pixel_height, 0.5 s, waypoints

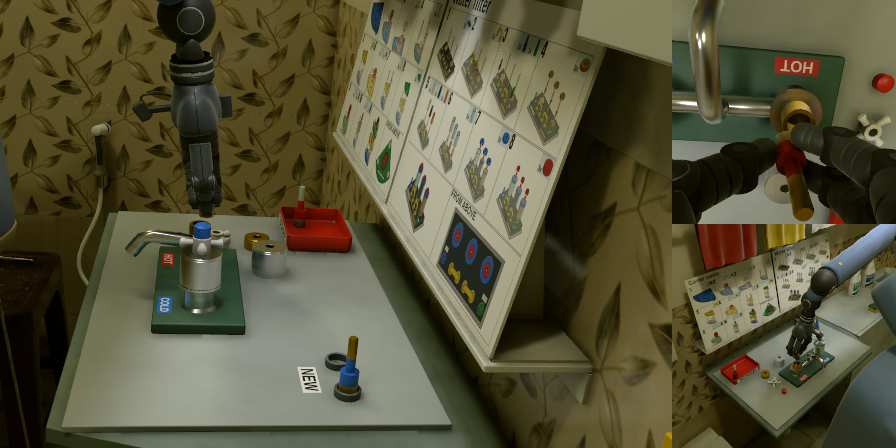R -155 380 1155, 13 99 10, -19 -7 98, 8, tips 0 -16 175, 15 14 176, -15 17 177. Camera 510, 3 33 94, 100 -10 0

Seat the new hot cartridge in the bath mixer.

R199200121500503501492t500515493i500491496m500484493
